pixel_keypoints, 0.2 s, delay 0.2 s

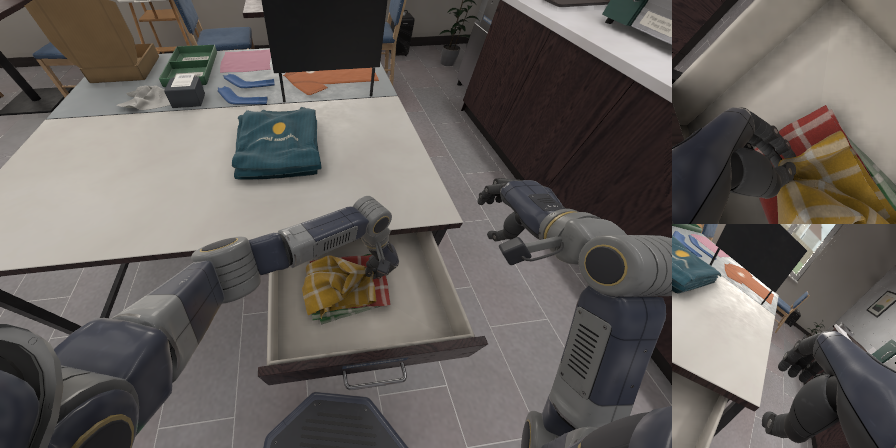R 291 -14 530, -3 24 97, -7 -97 24, 52, tips 15 13 124, 21 80 126, 4 80 125, -13 81 122, -27 83 109. L 96 137 775, -40 61 68, -90 -15 -40, 0, tips 16 -44 123, 21 -58 125, 4 -56 124, -12 -52 122, -27 -54 109. Base. Head 5 52. Camera 1431, 0 -61 -79

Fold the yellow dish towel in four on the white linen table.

R697455500655517499648459502t500500500i500501500m500500500r500500500l500501500 L556537500529572500535572500t502484493i499511496m501504499r500500500l500500500 B500500500
